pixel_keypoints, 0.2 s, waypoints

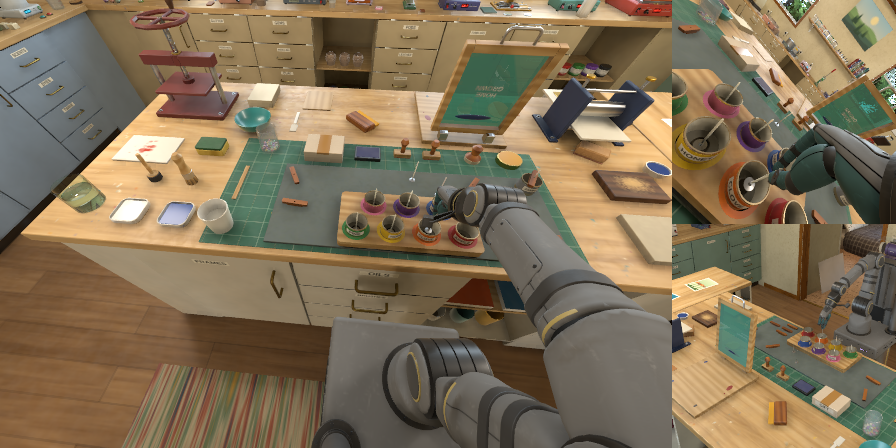R 235 -21 577, 4 51 86, 9 -86 50, 0, tips 13 31 105, 14 44 105, 6 37 60. Base. Head 6 54. Camera 572, 0 -58 -81

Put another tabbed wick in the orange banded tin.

R616439515t500502500i500498499m500500501 B500500500
